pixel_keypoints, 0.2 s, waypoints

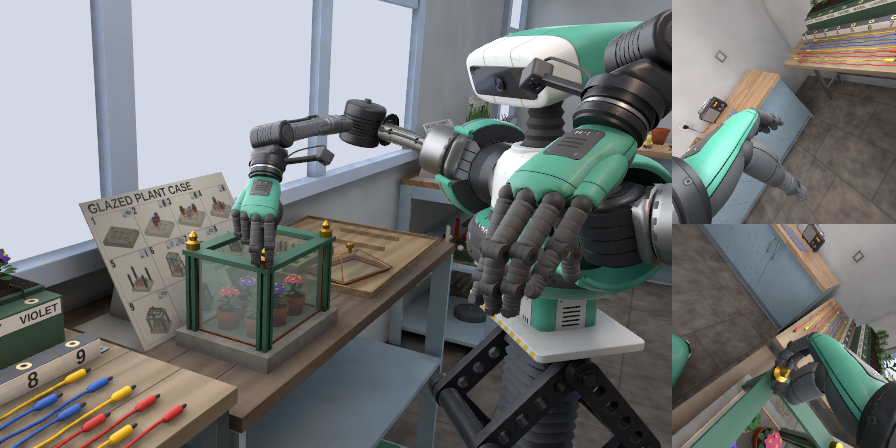R -122 58 1064, -5 96 27, -10 26 -96, 20, tips 17 29 125, 26 65 125, 5 63 125, -10 41 57, -22 40 52. L 167 49 524, -4 97 26, 82 -12 57, 96, tips 15 12 123, 21 -106 124, 4 -106 125, -13 -107 122, -28 -104 102. Base. Camera 550, 5 -96 -26

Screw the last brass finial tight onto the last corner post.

R430445498429541500427552495t500498500i500503500m500503500r500501499l501500500 L711375499733568499647602499 B500500500
